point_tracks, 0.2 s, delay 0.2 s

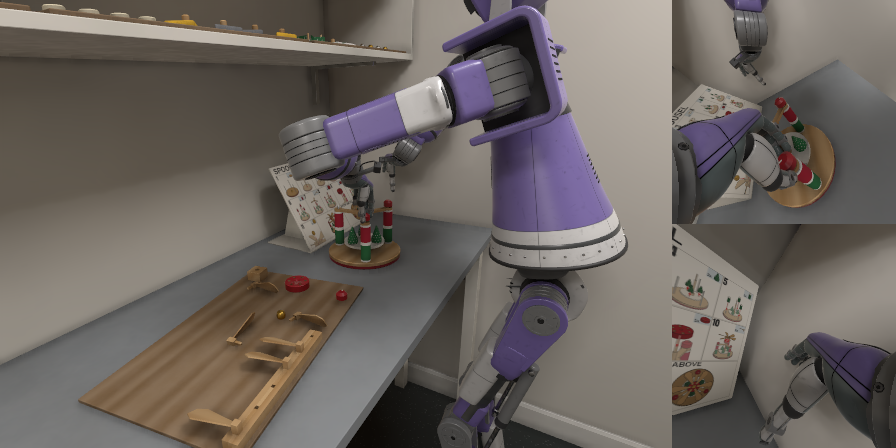R 197 -168 1455, -1 72 69, -13 -69 71, 96, tips 15 -12 123, 21 106 124, 4 106 125, -13 107 122. L 81 -23 1098, 6 94 33, -33 33 -88, 30, tips 15 -25 124, 23 -69 125, 7 -70 126, -10 -40 65. Base. Camera 501, -4 -94 -33
0: (391.7, 150.4, 1.372)
1: (391.8, 187.5, 1.414)
2: (384.6, 168.6, 1.496)
3: (0.015, -0.012, 0.123)
4: (0.021, 0.106, 0.124)
5: (0.004, 0.106, 0.125)
6: (-0.013, 0.107, 0.122)
10: (362.3, 172.6, 1.058)
11: (361.6, 217.5, 1.076)
12: (366.3, 212.0, 1.120)
13: (0.015, -0.025, 0.124)
14: (0.023, -0.069, 0.125)
15: (0.007, -0.070, 0.126)
16: (-0.010, -0.040, 0.065)
base: (0.000, 0.000, 0.000)

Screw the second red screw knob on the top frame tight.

0: (391.7, 150.4, 1.372)
1: (391.8, 187.5, 1.413)
2: (384.6, 168.6, 1.496)
10: (362.2, 172.6, 1.058)
11: (368.5, 216.9, 1.077)
12: (359.8, 212.4, 1.120)
15: (0.007, -0.070, 0.125)
16: (-0.010, -0.040, 0.066)
